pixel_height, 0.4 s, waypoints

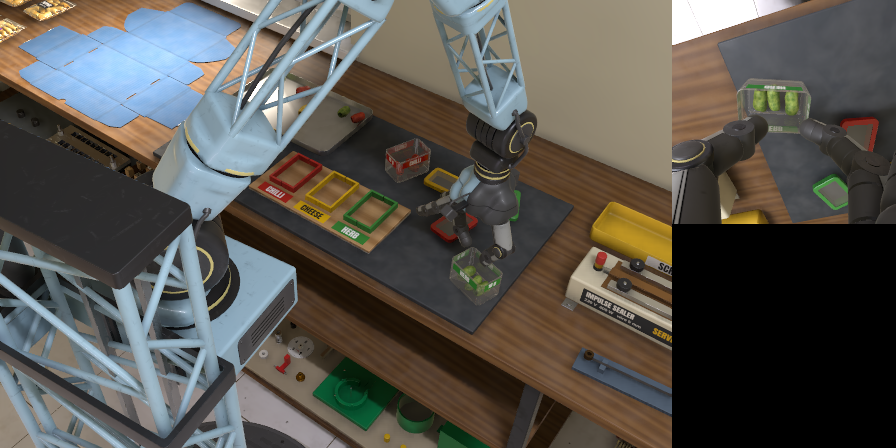R 252 1006 962, -1 100 1, -56 -2 83, 31, tips 0 -28 176, 30 121 160, 0 26 178, -30 123 158. Base. Camera 1119, 0 70 71, 100 0 0

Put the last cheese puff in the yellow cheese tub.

R426192125500493500502t500499500i500504496m500501500r500501499 B500500500
